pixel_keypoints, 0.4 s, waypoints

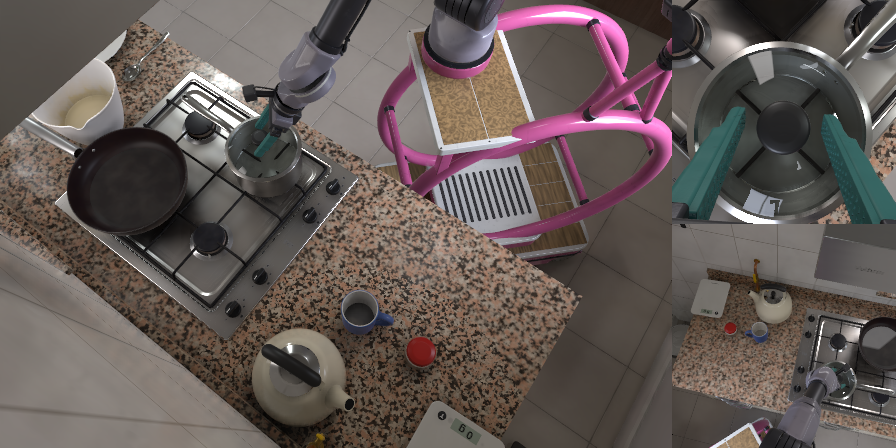R -171 -193 1151, -48 36 80, -4 -92 39, 62. Camera 1148, -2 -39 -92

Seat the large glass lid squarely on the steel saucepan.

R457298443
